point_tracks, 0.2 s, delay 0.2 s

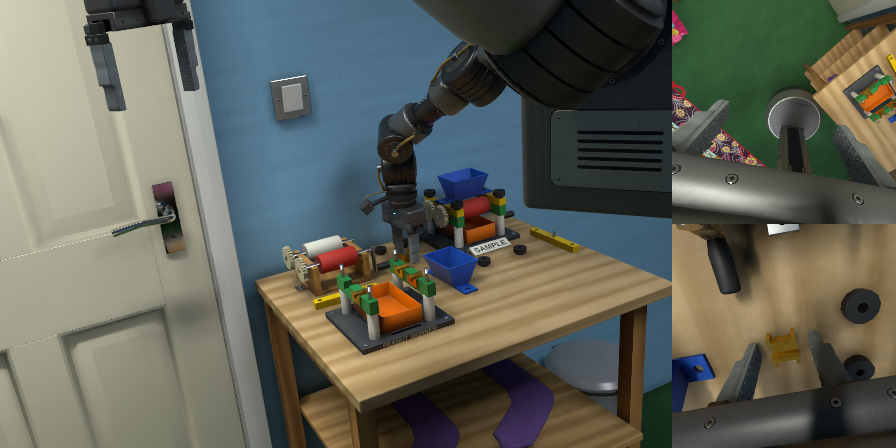R 163 69 1504, 12 93 34, -48 -24 85, 50. L -216 -160 783, 12 93 34, 52 -35 78, 110. Base. Camera 611, -12 -93 -34
0: (401.5, 203.7, 1.464)
1: (414.8, 257.5, 1.474)
2: (397.5, 248.9, 1.533)
10: (131.6, -17.2, 0.742)
11: (191.7, 79.3, 0.834)
12: (111.2, 100.2, 0.733)
base: (0.000, 0.000, 0.000)

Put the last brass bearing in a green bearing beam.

0: (401.5, 203.8, 1.464)
1: (411.2, 255.8, 1.486)
2: (400.8, 250.7, 1.522)
10: (131.6, -17.1, 0.743)
11: (191.7, 79.3, 0.834)
12: (111.2, 100.3, 0.733)
